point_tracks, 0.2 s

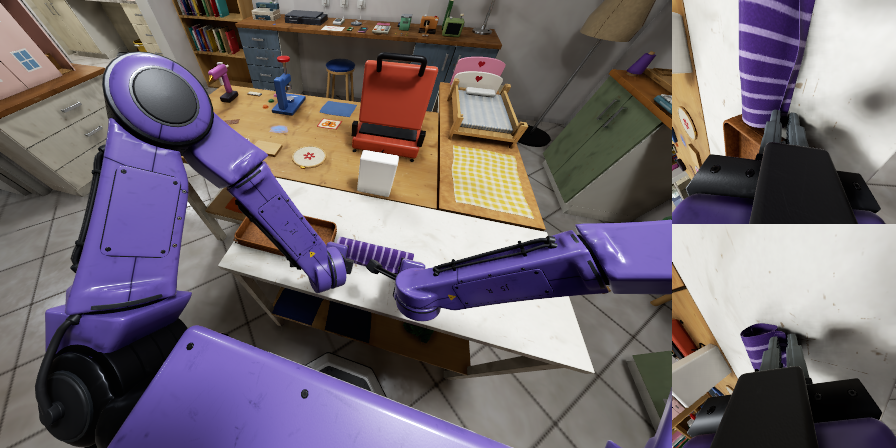R 184 136 615, 16 5 99, -23 97 -1, 12. L 11 100 645, 16 5 99, -23 97 -2, 12. Base. Camera 596, 0 -60 -80
0: (409.2, 281.9, 0.496)
1: (403.3, 267.0, 0.615)
2: (400.6, 278.3, 0.615)
10: (331.7, 262.8, 0.526)
11: (337.5, 263.1, 0.644)
12: (340.0, 252.4, 0.645)
base: (0.000, 0.000, 0.000)

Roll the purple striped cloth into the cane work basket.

0: (409.9, 281.8, 0.491)
1: (403.5, 267.8, 0.610)
2: (400.5, 281.0, 0.608)
10: (331.2, 262.1, 0.522)
11: (336.5, 265.3, 0.639)
12: (339.4, 252.7, 0.641)
